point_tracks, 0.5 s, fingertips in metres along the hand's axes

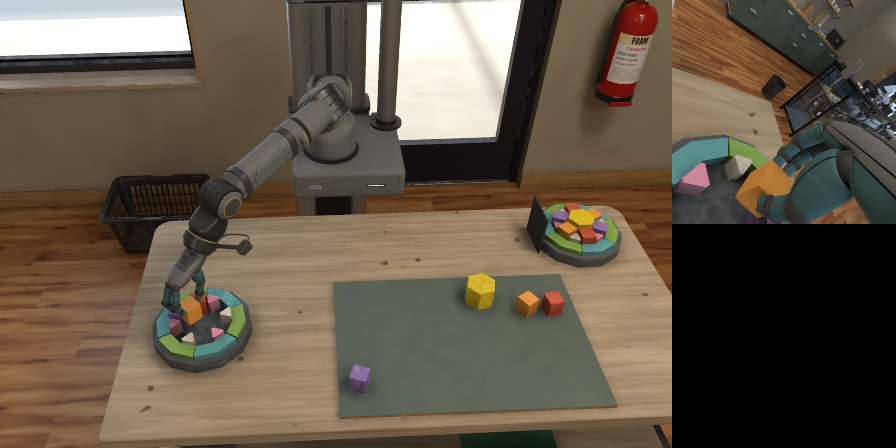R -282 153 1161, -3 78 62, -69 43 -58, 26, tips 12 18 104, 20 57 105, 5 58 105. Base. Camera 974, -1 -76 -66
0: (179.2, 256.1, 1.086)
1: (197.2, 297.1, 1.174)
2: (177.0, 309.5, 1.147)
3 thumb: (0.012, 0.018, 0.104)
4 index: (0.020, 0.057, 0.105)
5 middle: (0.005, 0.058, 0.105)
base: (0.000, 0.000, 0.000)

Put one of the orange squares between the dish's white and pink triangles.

0: (181.9, 267.7, 1.107)
1: (196.5, 309.3, 1.190)
2: (183.1, 317.7, 1.172)
3 thumb: (0.013, 0.031, 0.102)
4 index: (0.019, 0.051, 0.104)
5 middle: (0.005, 0.052, 0.103)
